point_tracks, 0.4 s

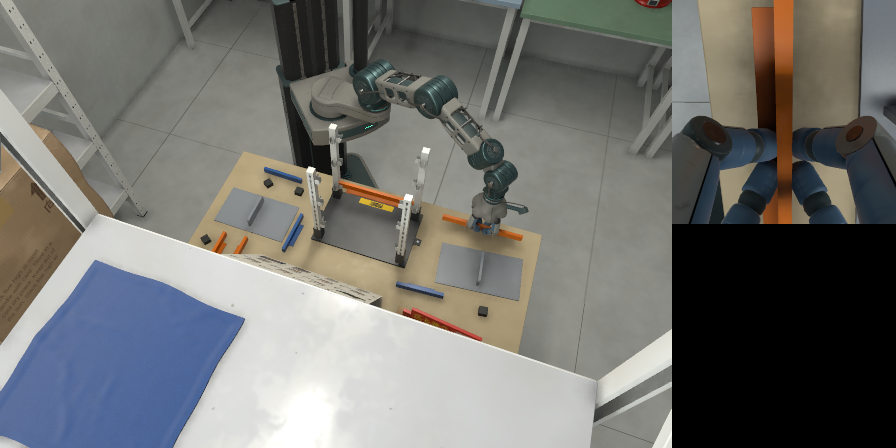R 473 6 1664, 5 53 84, -91 37 -18, 14, tips 0 -16 157, 17 0 157, 0 17 157, -16 0 157. Base. Camera 1481, -4 -53 -85
0: (489.2, 203.8, 1.563)
1: (486.0, 222.8, 1.667)
2: (476.9, 226.7, 1.661)
3: (0.000, -0.016, 0.157)
4: (0.017, 0.000, 0.157)
5: (0.000, 0.017, 0.157)
6: (-0.016, 0.000, 0.157)
base: (0.000, 0.000, 0.000)

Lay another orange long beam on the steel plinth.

0: (489.5, 203.1, 1.558)
1: (484.4, 223.0, 1.661)
2: (479.0, 225.3, 1.657)
3: (0.000, -0.004, 0.151)
4: (-0.004, 0.000, 0.146)
5: (0.000, -0.002, 0.146)
6: (0.005, 0.000, 0.146)
